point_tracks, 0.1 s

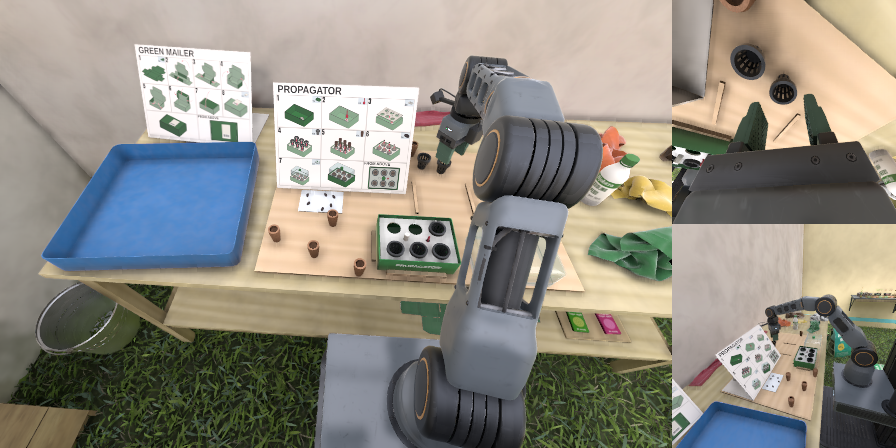R 291 -181 717, 0 59 81, 81 -47 35, 47. Base. Camera 553, 0 -59 -81
0: (468.3, 107.3, 0.621)
1: (441.3, 156.2, 0.706)
2: (459.0, 146.0, 0.729)
base: (0.000, 0.000, 0.000)

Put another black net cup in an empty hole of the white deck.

0: (467.2, 109.8, 0.626)
1: (441.0, 157.9, 0.711)
2: (457.8, 148.1, 0.733)
